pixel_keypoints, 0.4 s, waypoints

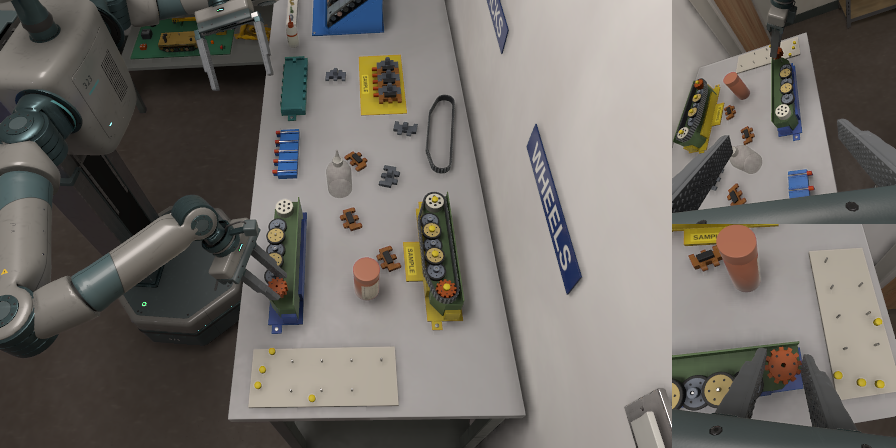R -131 133 1094, 51 56 66, -26 82 -51, 43. L -223 -345 1178, 23 96 15, -96 20 20, 128. Base. Camera 1122, -6 -54 -84

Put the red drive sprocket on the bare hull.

R407550510444576507436608512 L392204500377293500434269500
